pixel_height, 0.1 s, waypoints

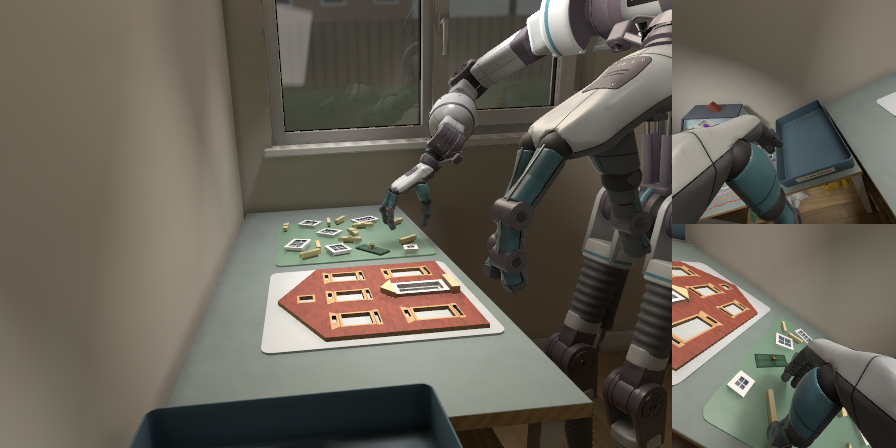R 191 348 1265, 0 100 -1, -100 0 -10, 68, tips 22 15 153, 30 104 155, 6 103 154. L 200 136 376, 0 100 0, 95 0 30, 119, tips 21 13 152, 30 -130 154, 6 -130 154. Base. Camera 418, -1 26 96, 100 5 0

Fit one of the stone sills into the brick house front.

R407221069501512500488t500507500i500493500m500492500 L572250281 B500500500
